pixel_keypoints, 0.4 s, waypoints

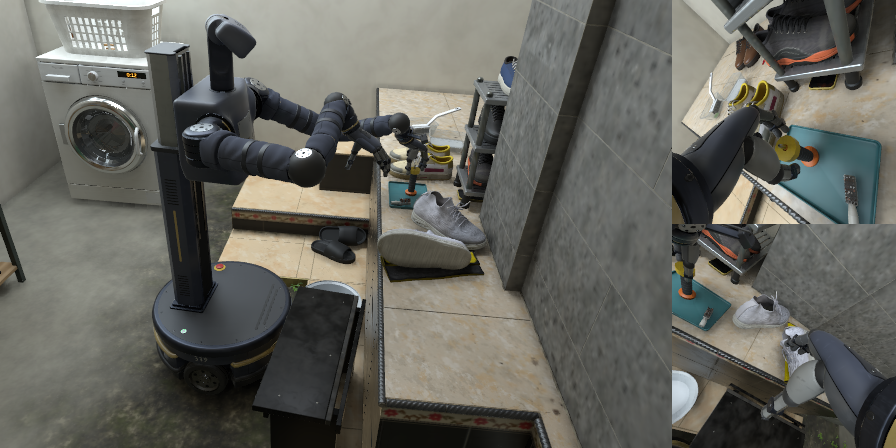R 95 -173 1542, -6 85 53, 99 12 -8, 96, tips 15 -12 123, 21 106 124, 4 106 125, -13 107 122, -28 104 102. L 294 -204 1854, -6 85 53, -76 31 -57, 52, tips 15 -13 125, 24 -80 125, 6 -81 126, -10 -40 66, -21 -39 59. Base. Camera 1564, 6 -85 -53

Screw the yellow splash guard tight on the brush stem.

R533361500 L582372500572419502583414498t500493500i500508500m500511500r500500500l500500500 B500500500
